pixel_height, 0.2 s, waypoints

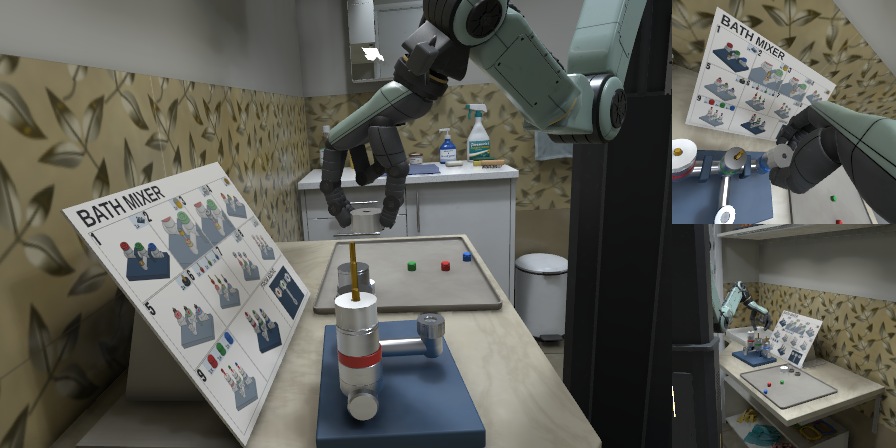R 31 128 592, 0 100 1, -85 0 53, 36, tips 19 28 149, 31 83 150, 8 84 150, -13 52 67. Base. Camera 337, -2 23 97, 100 7 0

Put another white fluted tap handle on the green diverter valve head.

R356219209499500500485t501512498i499494499m499494498r500499501 B500500500
